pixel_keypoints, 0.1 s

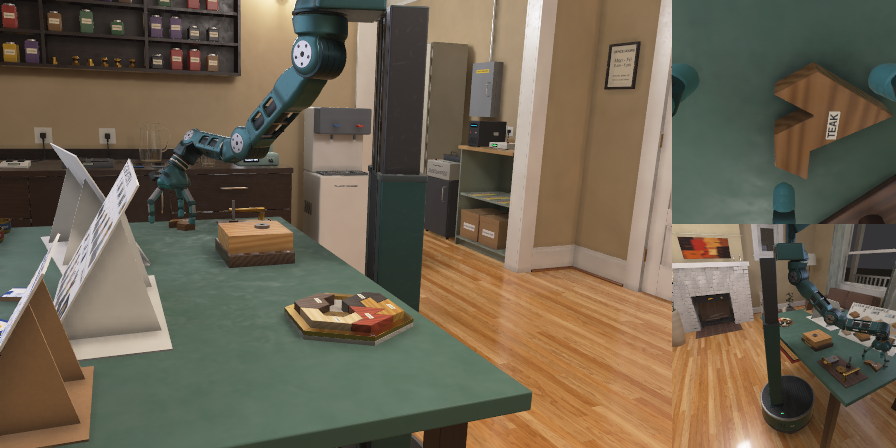R -498 -21 1786, -3 98 20, 87 -7 49, 121, tips 0 -69 153, 59 34 153, -59 34 153. Base. Camera 386, 3 -98 -20

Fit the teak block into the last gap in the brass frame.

R338436501315496500363491502t500500500i500501500m500500500 B500500500
